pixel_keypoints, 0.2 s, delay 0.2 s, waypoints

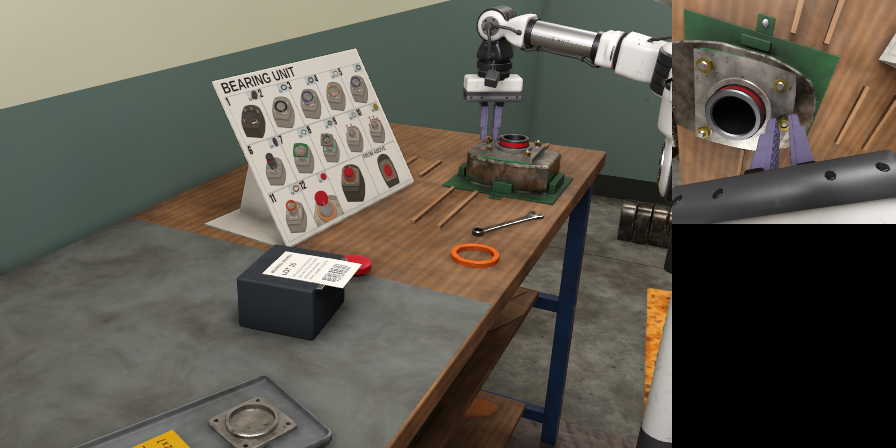R 319 -187 1550, 0 92 38, -100 0 1, 13. Base. Camera 1360, 0 -93 -38

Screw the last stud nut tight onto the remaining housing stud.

R655285502657370502644370502 B500500500
